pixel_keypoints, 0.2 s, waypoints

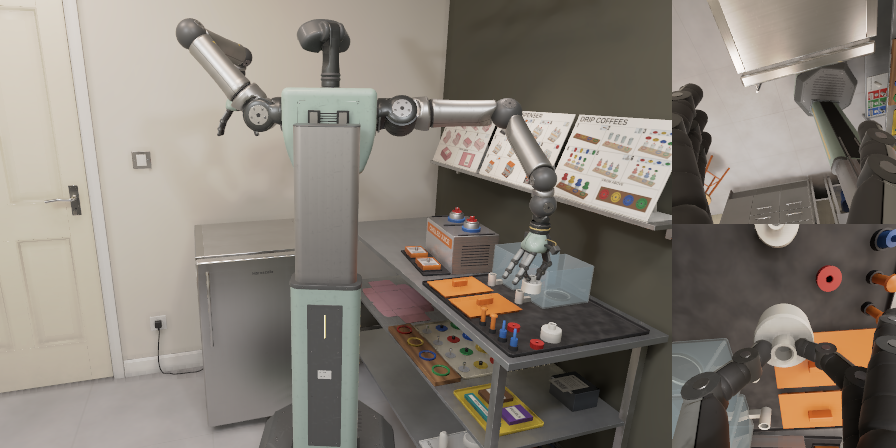R 629 165 1495, -1 96 28, -96 7 -28, 17, tips 0 -18 145, 23 85 143, 0 16 146, -23 87 141. L -403 -380 1936, -1 96 27, 100 2 -4, 126, tips 0 76 145, 23 -74 147, 0 -74 147, -23 -74 147. Base. Camera 728, 1 -96 -27

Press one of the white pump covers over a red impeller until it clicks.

R702499490699553489694554492t500511495i500505497m500482493r500500500 L401317500 B500500500
